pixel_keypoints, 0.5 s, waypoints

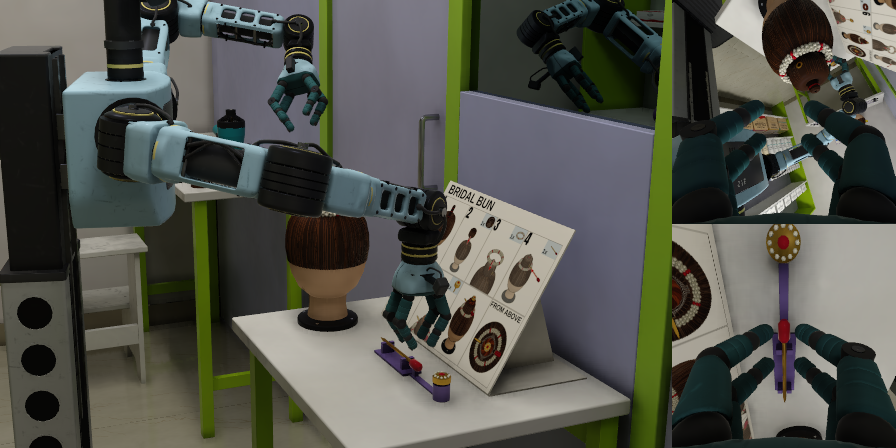R 136 188 1631, 0 97 25, -93 9 -37, 19, tips 18 -17 131, 19 18 131, -19 18 131, -19 -18 131. L -76 -215 1967, 2 86 -52, 93 -21 -31, 35, tips 19 26 131, 19 -25 131, -19 -26 131, -19 26 131. Base. Camera 665, 0 -97 -25

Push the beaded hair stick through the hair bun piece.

R581565500589664499570668501t500500500i500499500m500499500r500501500 L462284496481341493451351488t500500500i500499500m500500500r500500500 B500500500
